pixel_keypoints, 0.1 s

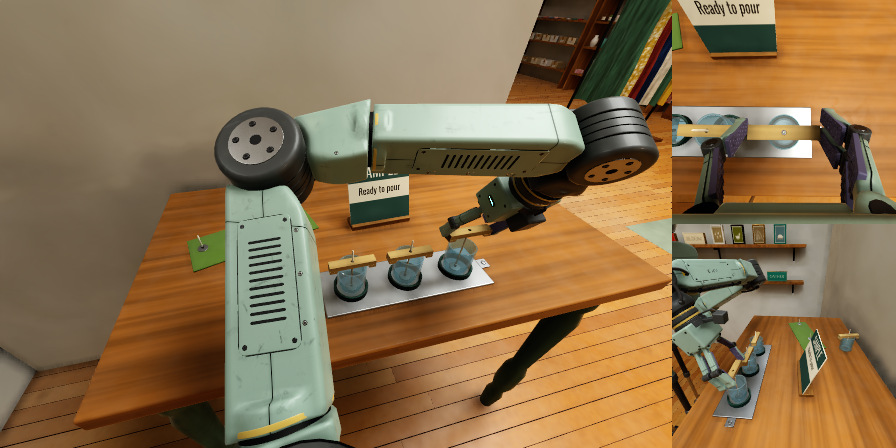R 253 4 517, -12 37 92, 97 -15 19, 87. Base. Camera 1289, 0 -78 -63

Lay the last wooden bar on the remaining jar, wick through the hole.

R675463511606511510653499508 B500500500
